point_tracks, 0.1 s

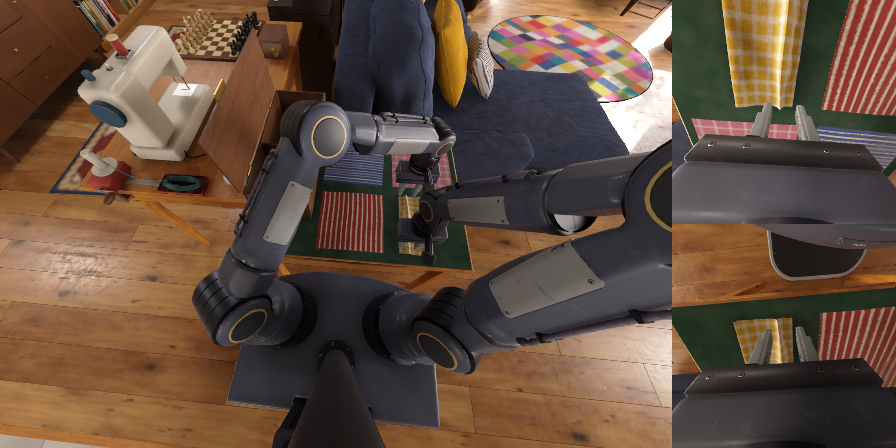R 210 60 642, 0 43 90, -100 -8 4, 34. L 230 -103 722, 0 43 90, -100 -8 4, 34. Base. Head 6 64. Camera 656, 0 -43 -90
0: (422.9, 226.3, 0.534)
1: (417.5, 244.6, 0.641)
2: (398.7, 243.1, 0.643)
10: (419.0, 166.3, 0.614)
11: (398.0, 190.4, 0.723)
12: (414.9, 191.6, 0.721)
base: (0.000, 0.000, 0.000)
head: (0.101, 1.122)

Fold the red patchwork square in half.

0: (416.6, 222.7, 0.523)
1: (412.2, 242.1, 0.630)
2: (393.0, 240.6, 0.632)
10: (413.1, 162.3, 0.603)
11: (392.7, 187.4, 0.712)
12: (409.8, 188.7, 0.710)
